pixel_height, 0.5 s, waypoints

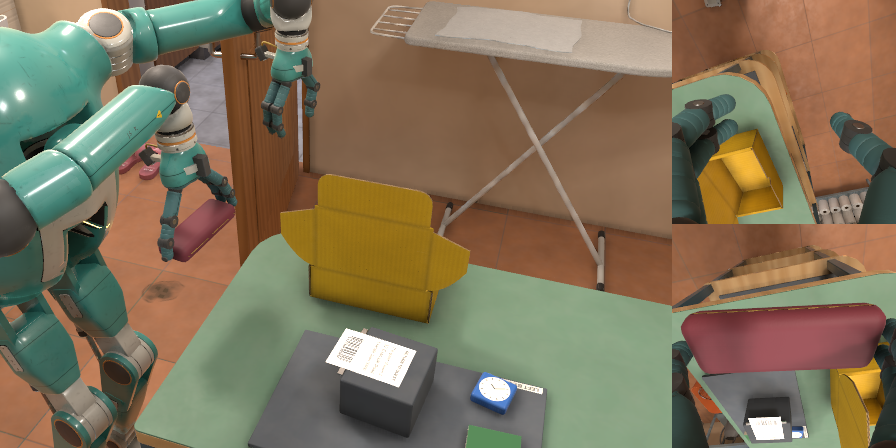R -214 670 901, 12 99 -6, 43 0 90, 126, tips 0 -84 140, 12 83 141, -12 82 141. L -73 625 1189, 0 100 0, 62 0 79, 79, tips 0 48 146, 12 -48 147, -12 -48 147. Base. Camera 844, 1 59 81, 100 -1 0

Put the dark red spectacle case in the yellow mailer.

R198224175500500500500t500508504i500495502m500494503 L292117220500500500501t500500500i500500500m500500500 B501512490
